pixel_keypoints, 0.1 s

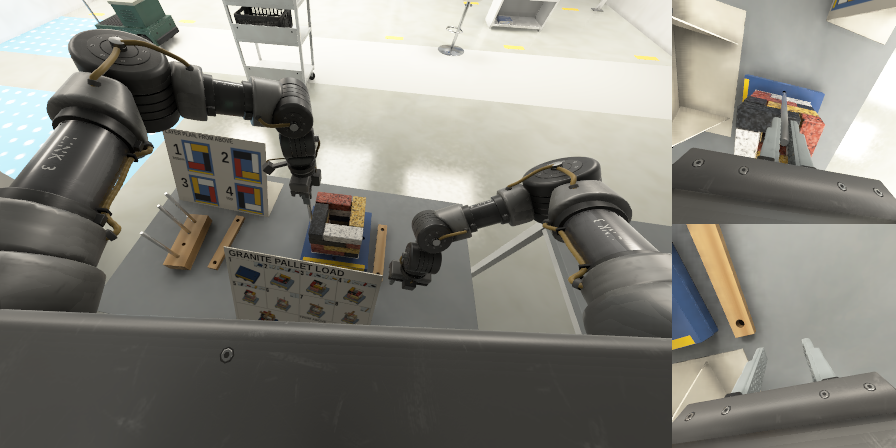R 212 192 731, 0 52 86, 98 16 -10, 50. L -86 -78 676, 0 52 86, 14 -85 51, 11. Base. Camera 802, 0 -52 -86

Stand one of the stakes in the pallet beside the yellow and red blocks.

R574567500 L466419512472458505470466514 B500500500
